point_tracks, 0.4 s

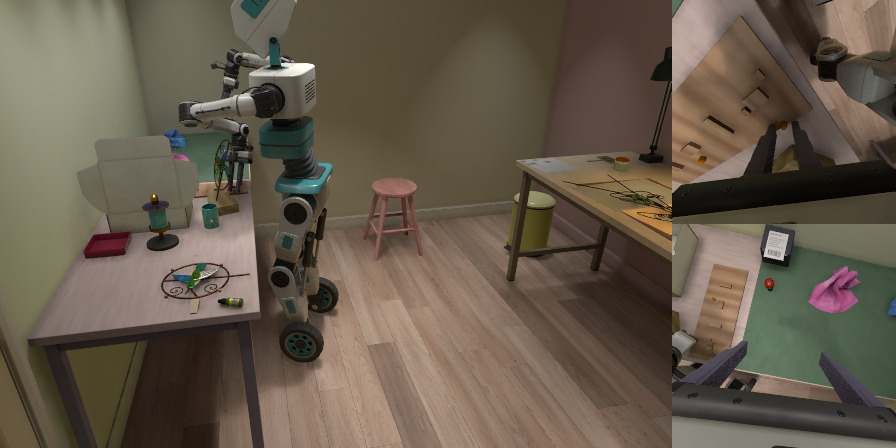R -546 -538 2301, -32 89 34, -24 -42 88, 128. L -448 -153 2115, -11 99 3, 95 12 -30, 28. Base. Camera 1579, -2 -90 -43
0: (226.8, 85.7, 2.261)
1: (221.2, 113.8, 2.236)
2: (220.4, 107.2, 2.366)
10: (235.8, 160.9, 2.111)
11: (237.8, 188.6, 2.108)
12: (228.1, 187.6, 2.122)
base: (0.000, 0.000, 0.000)

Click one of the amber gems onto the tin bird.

0: (226.9, 85.8, 2.261)
1: (221.2, 113.9, 2.236)
2: (220.4, 107.2, 2.366)
10: (235.8, 160.4, 2.110)
11: (234.9, 187.9, 2.111)
12: (230.9, 187.4, 2.117)
